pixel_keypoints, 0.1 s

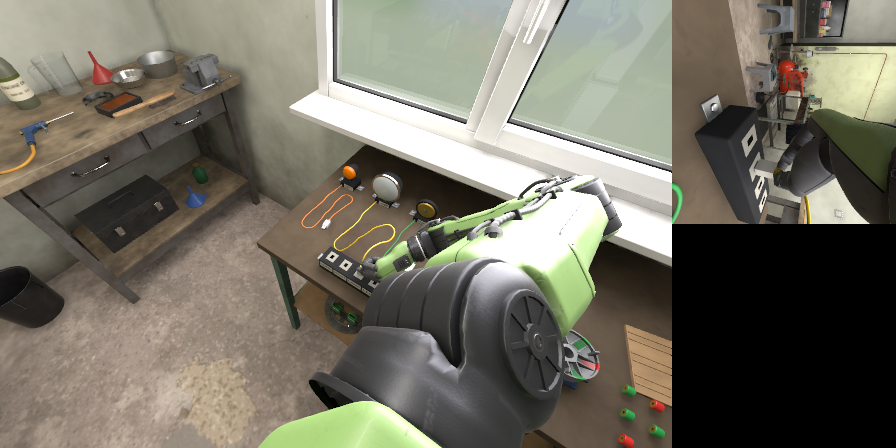R 72 115 774, -69 3 72, -56 62 -56, 0, tips 14 39 124, 16 55 126, 6 43 68, -10 40 60. Base. Head -54 50. Camera 744, 0 -65 -76

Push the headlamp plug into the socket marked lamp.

R565570506530559508526567509t503513496i503483493m500500497r500501497 B500500500
